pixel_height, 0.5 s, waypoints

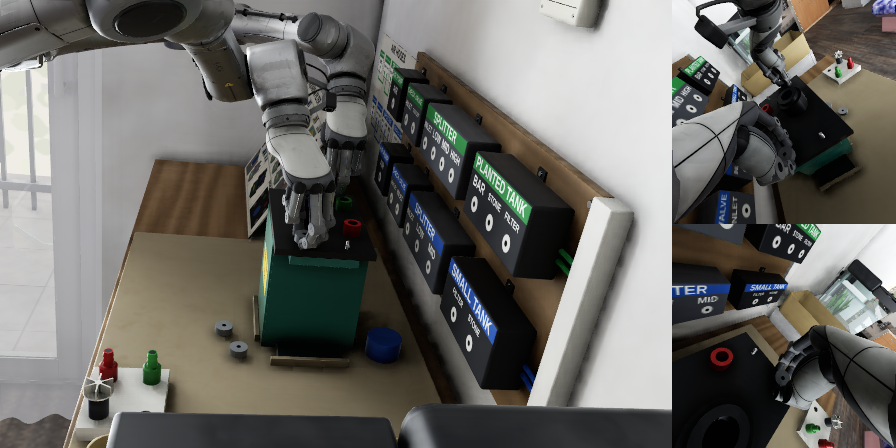R 12 401 857, 1 100 0, 47 0 -89, 19, tips 16 33 134, 26 67 135, 7 69 135, -11 47 60. L 49 399 1056, 1 100 1, -14 -1 99, 19, tips 16 -34 134, 25 -68 134, 6 -69 135, -11 -46 60. Base. Camera 623, 6 40 91, 99 -14 0

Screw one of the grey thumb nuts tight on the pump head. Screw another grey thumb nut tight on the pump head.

R304232223499555501485t501523492i498491497m499489496r500499500 L331185224499556502485t499482494i499506498m500511495r500500500 B500500500
